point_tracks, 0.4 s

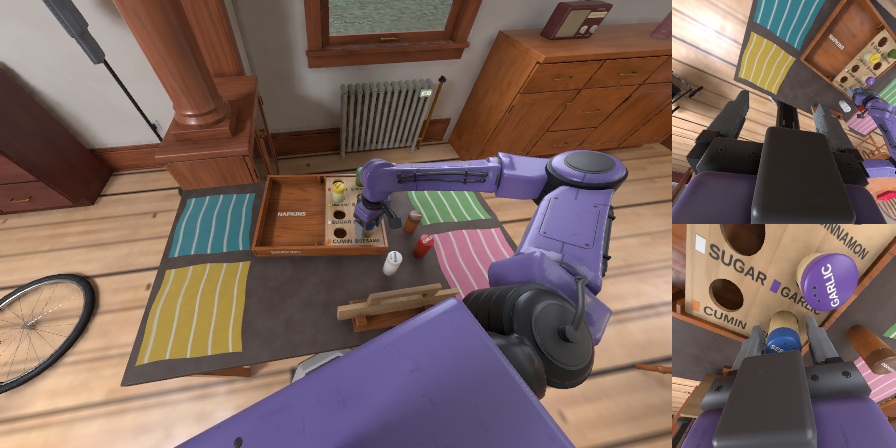R 99 12 688, -1 57 82, 76 -53 37, 60. L -341 -192 256, 0 57 82, 91 -35 24, 94. Base. Head -25 55. Camera 641, 0 -57 -82
0: (372.7, 201.4, 0.590)
1: (357.6, 234.0, 0.673)
2: (376.1, 220.1, 0.703)
10: (-149.4, -148.2, 0.157)
11: (95.0, 46.9, 0.270)
12: (-28.0, 63.3, 0.242)
base: (0.000, 0.000, 0.000)
head: (-0.437, 0.960)

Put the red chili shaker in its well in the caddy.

0: (374.5, 193.1, 0.564)
1: (358.5, 228.1, 0.647)
2: (377.7, 213.9, 0.677)
head: (-0.437, 0.959)
